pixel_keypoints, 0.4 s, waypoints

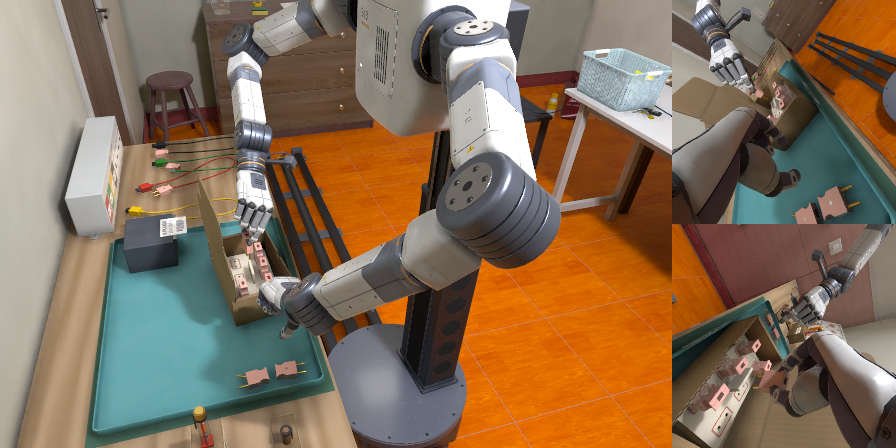R -190 28 1077, -36 91 20, 51 37 -78, 8, tips 16 30 124, 16 61 125, 6 46 63, -10 42 56, -22 42 51. L -101 182 938, -31 70 64, 24 71 -66, 23, tips 15 -21 124, 15 -73 125, 6 -44 74, -10 -40 66, -21 -39 59. Base. Camera 792, 1 -81 -59

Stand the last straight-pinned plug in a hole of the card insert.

R418473478401540499403548504t501515495i503483494m500500500r500500500l501499500 L468609495450682493447657490t500499500i500500500m500500501r500500500l500500500 B500500500
